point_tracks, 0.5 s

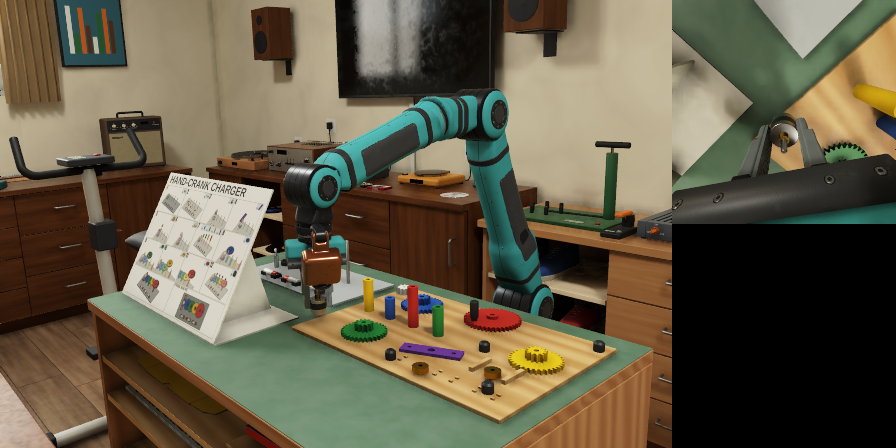R -35 148 1201, 4 98 22, 99 -8 15, 31. Camera 446, -4 -98 -22
0: (313.7, 239.2, 1.175)
1: (303.8, 300.6, 1.197)
2: (329.7, 298.2, 1.204)

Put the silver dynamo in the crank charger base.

0: (302.1, 198.1, 1.311)
1: (300.5, 253.3, 1.336)
2: (309.9, 252.7, 1.338)
